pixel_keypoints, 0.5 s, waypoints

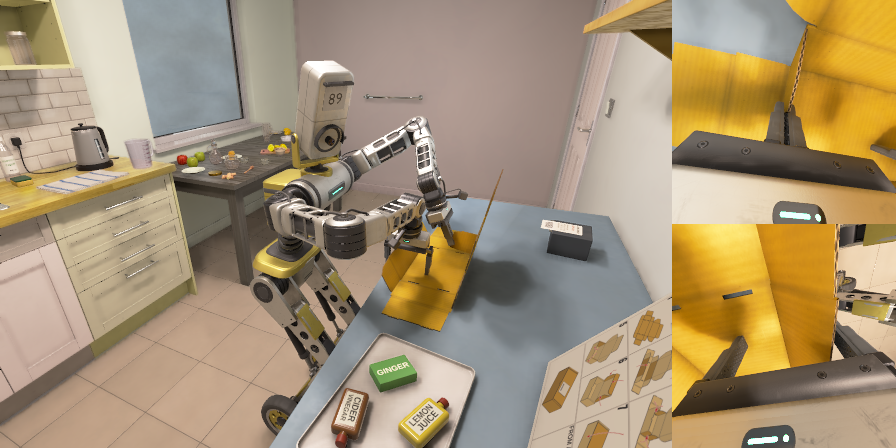R 214 125 1080, 6 84 54, -90 -19 39, 109. L 377 56 1174, 40 90 18, -47 37 -80, 3. Base. Camera 1434, -2 -91 -42

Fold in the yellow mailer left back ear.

R574519504592577506548558505 L612492498613545510616538516 B500500500
